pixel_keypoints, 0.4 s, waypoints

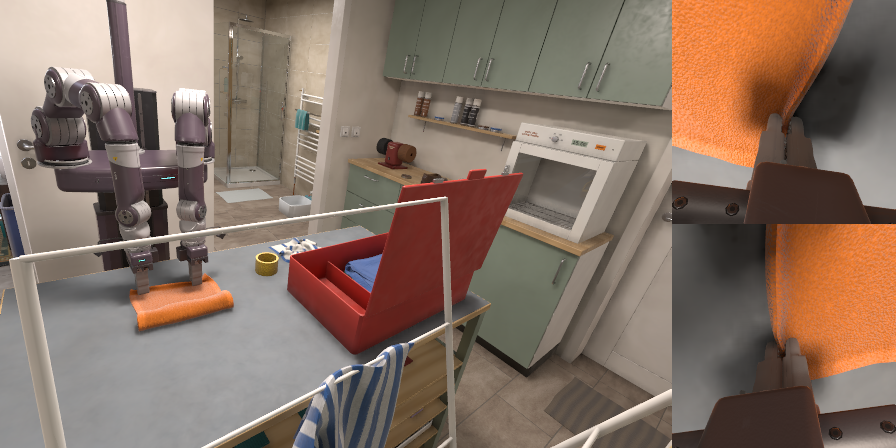R -547 183 964, -7 94 32, 62 30 -73, 5. L -426 170 1036, -8 94 32, -63 -30 72, 6. Base. Camera 1462, 13 -92 -38

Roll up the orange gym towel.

R304536488307593486308596493 L360528490361579489363584495 B500500500
